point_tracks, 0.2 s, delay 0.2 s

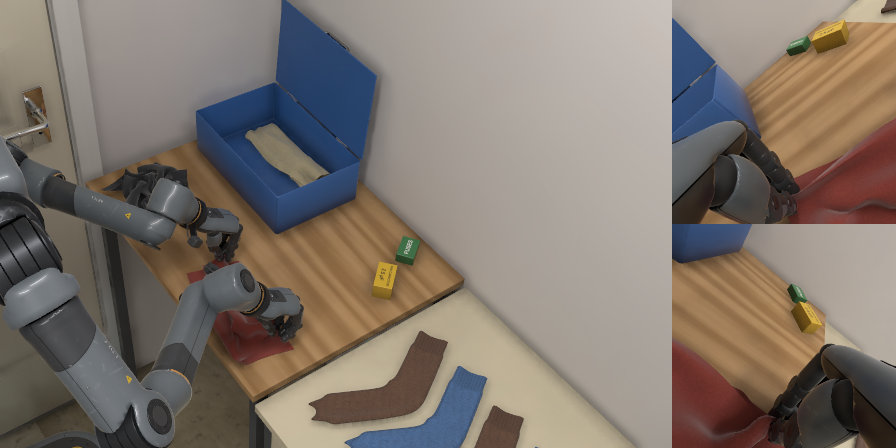R -116 203 1778, -6 71 70, 85 -33 41, 0, tips 16 36 124, 24 50 125, 6 51 126, -13 47 121. L -236 65 1907, -7 72 69, -82 35 -45, 0, tips 15 -40 124, 24 -52 125, 6 -50 124, -13 -47 121. Base. Camera 2242, 7 -71 -70
0: (276.9, 285.9, 1.695)
1: (271.5, 328.5, 1.774)
2: (280.4, 324.6, 1.783)
3: (0.016, 0.036, 0.124)
4: (0.024, 0.050, 0.125)
5: (0.006, 0.051, 0.126)
6: (-0.013, 0.047, 0.121)
10: (222.2, 212.7, 1.824)
11: (218.7, 255.8, 1.902)
12: (227.1, 252.2, 1.911)
13: (0.015, -0.040, 0.124)
14: (0.024, -0.052, 0.125)
15: (0.006, -0.050, 0.124)
16: (-0.013, -0.047, 0.121)
base: (0.000, 0.000, 0.000)

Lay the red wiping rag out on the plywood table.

0: (280.2, 284.4, 1.704)
1: (274.7, 326.9, 1.784)
2: (283.5, 323.1, 1.792)
3: (0.020, 0.068, 0.110)
4: (0.023, 0.031, 0.115)
5: (0.006, 0.041, 0.120)
10: (226.8, 211.1, 1.836)
11: (223.0, 253.9, 1.915)
12: (231.5, 250.5, 1.924)
13: (0.021, -0.070, 0.110)
14: (0.022, -0.032, 0.116)
15: (0.006, -0.044, 0.121)
16: (-0.012, -0.047, 0.121)
